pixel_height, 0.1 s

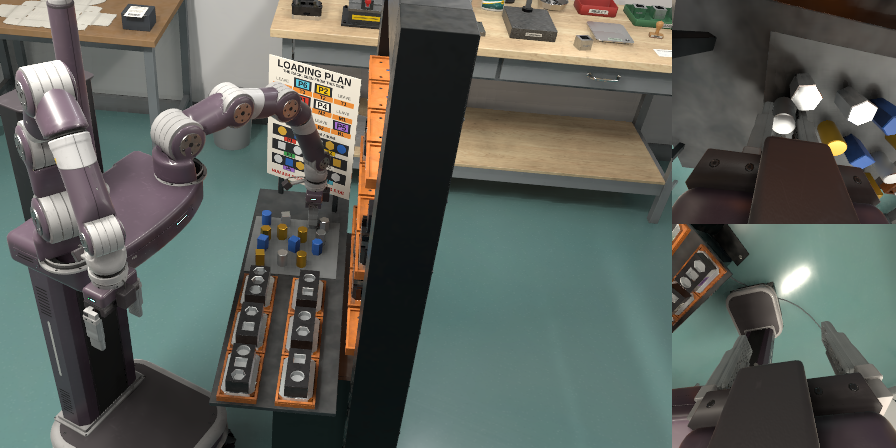R -348 1039 1001, 0 100 1, -47 1 -88, 94. L 30 1375 1832, 1 100 0, -6 0 -100, 29. Base. Camera 1399, 4 60 80, 100 -7 0

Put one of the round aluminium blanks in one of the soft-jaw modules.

R116325360500500500500 L312215034500500500471 B500500500
